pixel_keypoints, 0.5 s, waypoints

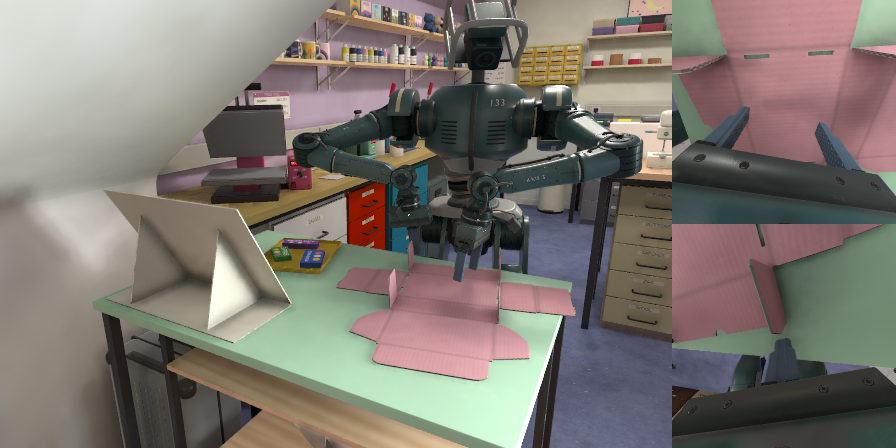R 228 71 1336, 20 96 21, -92 11 38, 0. L 314 111 1139, -10 95 30, -57 19 -80, 92. Base. Camera 484, -2 -96 -28

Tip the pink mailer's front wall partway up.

R572475500 L637520498628605491632576507 B500500500
